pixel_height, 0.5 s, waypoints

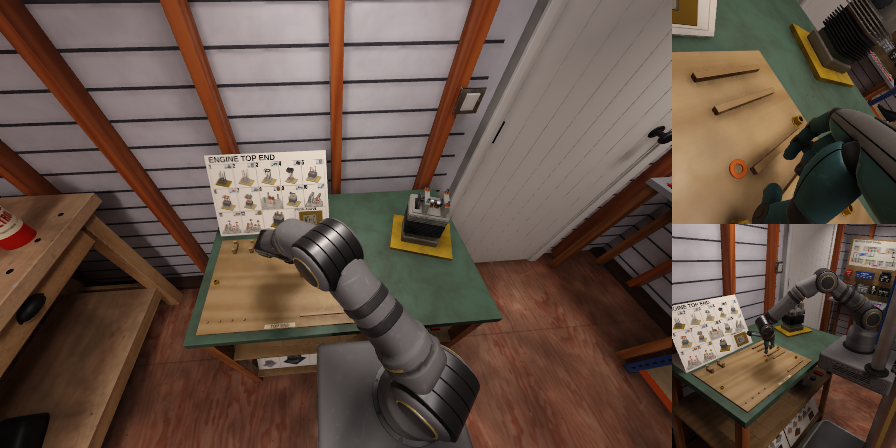R -80 703 421, 0 100 0, 94 1 34, 16, tips 14 19 90, 14 60 91, 5 36 62. Base. Camera 745, 0 76 65, 100 0 0

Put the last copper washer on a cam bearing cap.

R310264011501500500501t500500500i500500500m500500500 B500500500
